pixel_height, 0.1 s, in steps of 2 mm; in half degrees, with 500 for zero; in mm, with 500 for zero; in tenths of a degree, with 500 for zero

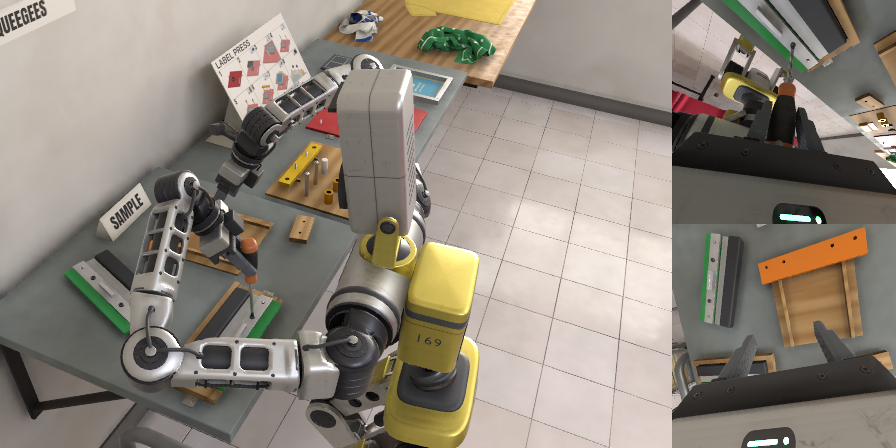R -197 838 1091, -41 91 3, 32 12 94, 80. L -122 826 883, 54 84 8, -14 0 99, 33. Base. Camera 1861, 3 63 77, 100 -5 0

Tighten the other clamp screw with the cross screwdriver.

R223199511 L248259520501499500467 B500500500
